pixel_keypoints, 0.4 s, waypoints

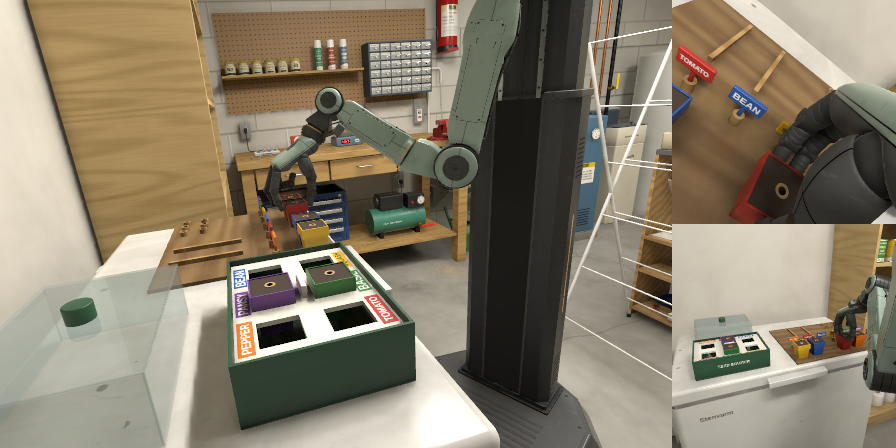R -107 -57 958, 8 95 30, -96 16 -24, 53, tips 20 18 149, 30 91 150, 8 90 150, -14 49 80. Base. Camera 297, -8 -95 -30

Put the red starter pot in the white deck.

R451384493467454491446459495t501507499i500496499m500498499r500500494 B500500500
